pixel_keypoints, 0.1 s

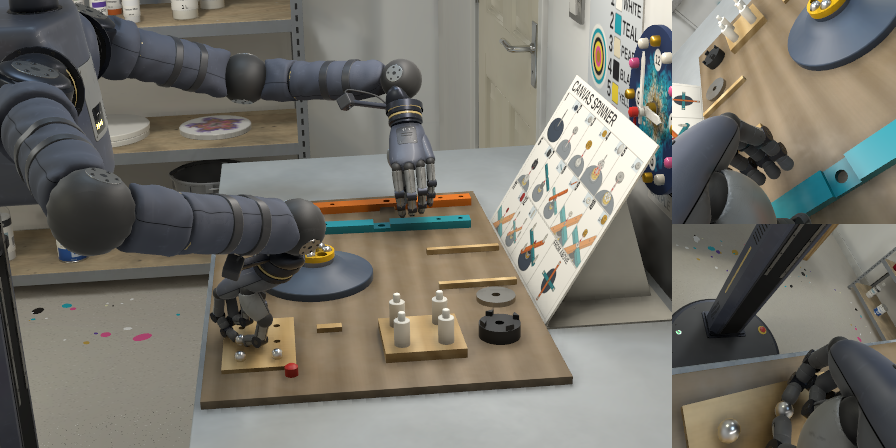R -130 169 1563, 4 94 35, -76 -20 62, 4, tips 18 33 106, 18 60 107, 7 44 67, -10 40 59, -21 40 54. L 119 -35 1950, 8 93 36, -2 -36 93, 40, tips 15 -19 124, 21 -74 126, 4 -74 125, -12 -75 122, -27 -77 109. Base. Camera 1569, -4 -93 -35

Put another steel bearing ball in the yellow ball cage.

R400547499412668500403663498t500502499i500497499m500500497r500501498l500500500 L562370500565459501568478499t500500500i500499500m500500500r500500500l500500500 B500500500
